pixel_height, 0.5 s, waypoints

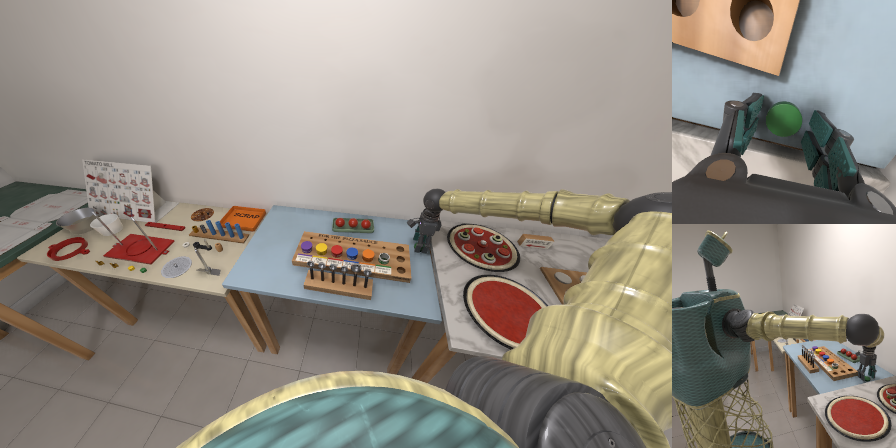R 369 713 681, 0 100 0, 18 0 98, 62. Base. Head -24 41. Camera 741, 0 66 75, 100 0 0

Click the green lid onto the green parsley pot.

R419244017501500500500 B500500500
